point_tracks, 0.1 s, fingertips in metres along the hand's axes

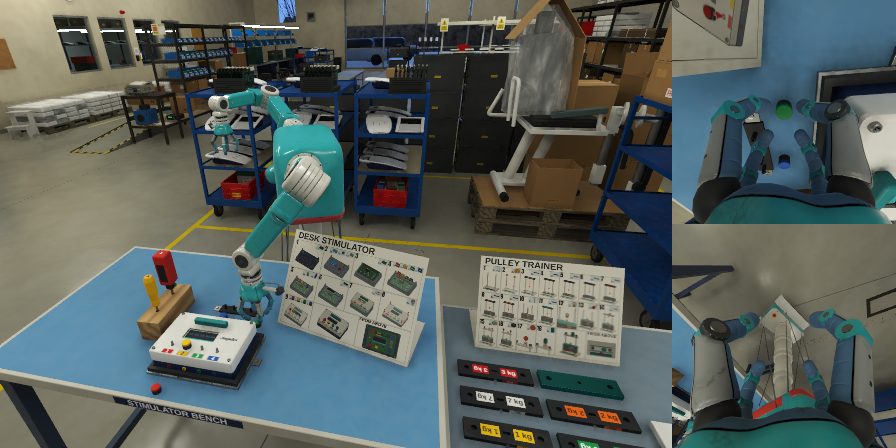R -524 -354 1772, 3 89 46, 99 -10 12, 72, tips 0 -43 123, 43 0 123, 0 43 123, -43 0 123. L -242 277 1140, 2 89 46, 47 40 -79, 40, tips 0 27 123, 27 0 123, 0 -27 123, -27 0 123. Base. Camera 800, -2 -89 -45
0: (221.3, 123.8, 1.717)
1: (215.7, 149.8, 1.766)
2: (235.4, 148.4, 1.778)
3 thumb: (0.000, -0.043, 0.123)
4 index: (0.043, 0.000, 0.123)
5 middle: (0.000, 0.043, 0.123)
6 ring: (-0.043, 0.000, 0.123)
10: (251.4, 281.2, 1.084)
11: (259.3, 318.9, 1.116)
12: (253.3, 307.3, 1.163)
13 thumb: (0.000, 0.027, 0.123)
14 index: (0.027, 0.000, 0.123)
15 middle: (0.000, -0.027, 0.123)
16 ring: (-0.027, 0.000, 0.123)
base: (0.000, 0.000, 0.000)

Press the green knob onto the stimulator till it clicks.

0: (221.3, 123.8, 1.717)
1: (215.7, 149.8, 1.766)
2: (235.3, 148.4, 1.778)
10: (251.0, 281.6, 1.085)
11: (258.9, 319.2, 1.116)
12: (253.0, 307.7, 1.164)
15 middle: (0.000, -0.026, 0.123)
16 ring: (-0.026, 0.000, 0.123)
